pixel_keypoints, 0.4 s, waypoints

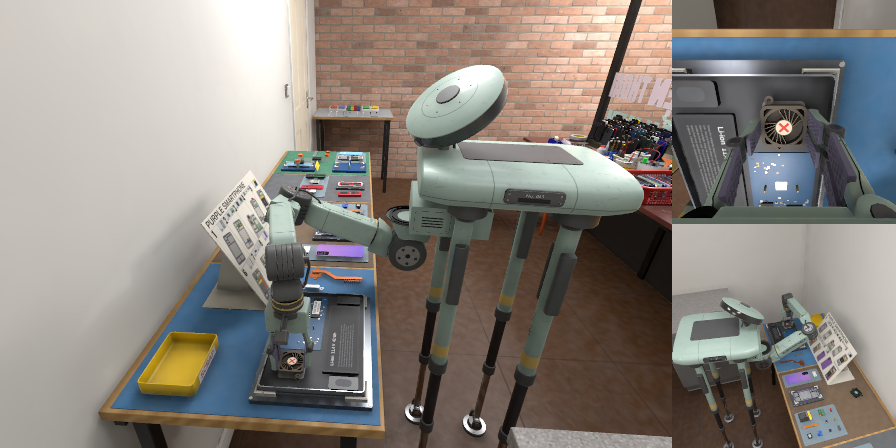R -96 290 786, 0 90 44, -100 -3 6, 55. Base. Camera 651, 0 -89 -45

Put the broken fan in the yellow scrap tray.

R433613483453681484422679484
